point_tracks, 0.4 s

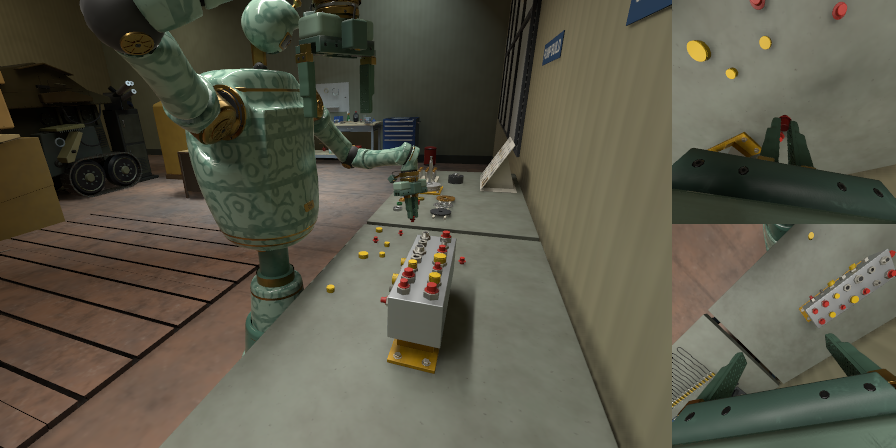R 7 -183 535, 4 94 34, 73 -26 63, 110. L 272 -33 1212, 12 98 14, 92 -17 36, 11. Base. Camera 1395, -4 -94 -34
0: (336.3, 18.8, 0.494)
1: (306.9, 108.4, 0.494)
2: (367.1, 104.6, 0.576)
10: (408.6, 179.9, 1.195)
11: (415.4, 213.1, 1.217)
12: (408.0, 214.4, 1.206)
base: (0.000, 0.000, 0.000)

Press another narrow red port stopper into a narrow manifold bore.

0: (336.4, 18.8, 0.494)
1: (307.0, 108.5, 0.494)
2: (367.2, 104.5, 0.576)
10: (412.1, 170.0, 1.090)
11: (417.7, 206.9, 1.110)
12: (412.5, 207.7, 1.103)
